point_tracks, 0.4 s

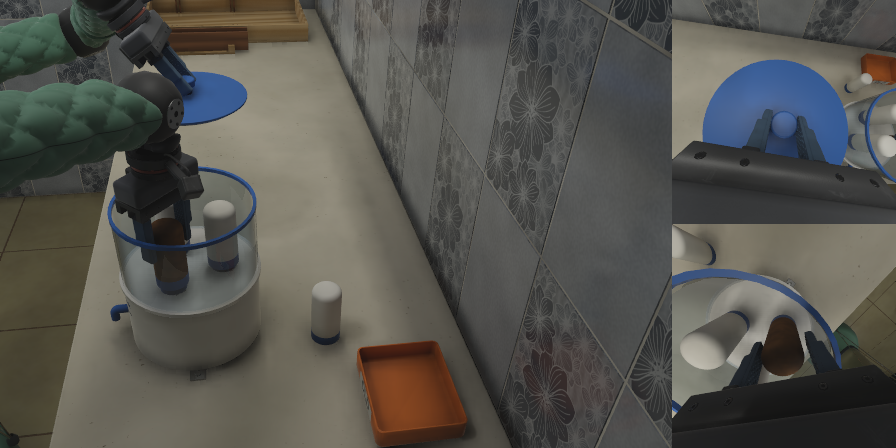R -241 26 910, -4 81 58, -55 47 -69, 57. L -262 -247 1118, 56 66 50, 3 59 -81, 33. Base. Camera 769, 3 -81 -58
0: (155.1, 168.3, 0.840)
1: (184.9, 228.2, 0.937)
2: (145.5, 254.7, 0.884)
10: (135.6, 25.7, 1.058)
11: (182.3, 88.0, 1.097)
12: (187.1, 75.6, 1.139)
base: (0.000, 0.000, 0.000)

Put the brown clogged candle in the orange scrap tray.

0: (155.3, 167.5, 0.841)
1: (188.7, 229.4, 0.933)
2: (142.0, 251.4, 0.888)
10: (135.5, 25.1, 1.058)
11: (183.7, 83.6, 1.110)
12: (185.6, 78.8, 1.127)
